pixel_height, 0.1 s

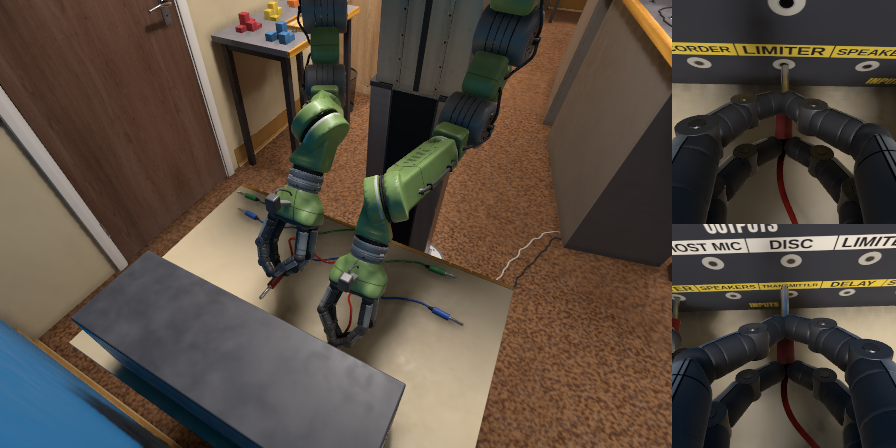R -108 515 376, -31 77 -56, -88 0 48, 0, tips 18 -4 145, 18 5 145, -18 10 146, -18 -7 146. L -3 588 285, -31 77 -56, -87 0 48, 0, tips 18 3 145, 18 -6 146, -18 -8 147, -18 8 147. Base. Camera 662, -1 73 68, 100 2 0

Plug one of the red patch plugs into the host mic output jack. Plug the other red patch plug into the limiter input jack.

R278268147t500529479i500458466m500455464r500544464 L337338074t500470478i500543464m500545463r500455463 B500500500
